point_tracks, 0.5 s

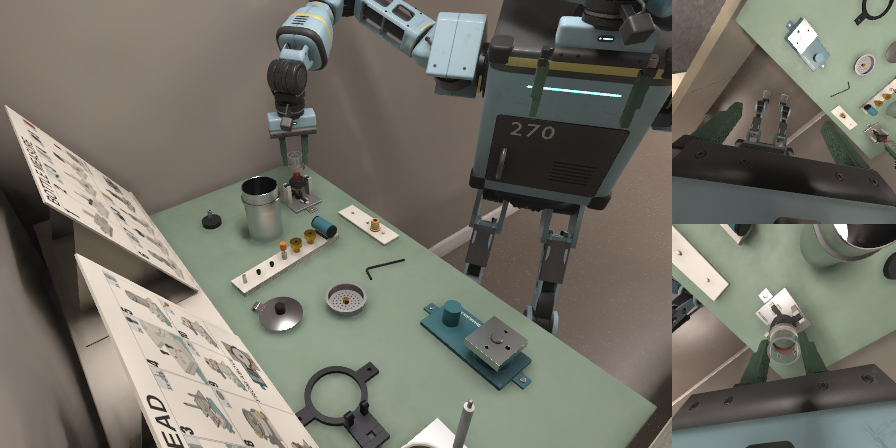R -103 -164 1111, 3 79 61, -98 15 -15, 39. L 350 -161 635, 2 79 61, -93 -21 31, 110. Camera 666, -3 -79 -61
0: (289.9, 113.0, 1.038)
1: (305.7, 156.6, 1.115)
2: (282.5, 159.5, 1.106)
10: (607.3, 21.8, 0.562)
11: (530.1, 105.4, 0.655)
12: (629.3, 117.0, 0.615)

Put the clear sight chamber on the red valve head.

0: (290.4, 116.5, 1.043)
1: (304.3, 159.8, 1.119)
2: (284.8, 162.3, 1.112)
10: (607.1, 21.8, 0.562)
11: (529.9, 105.5, 0.655)
12: (629.1, 117.1, 0.615)
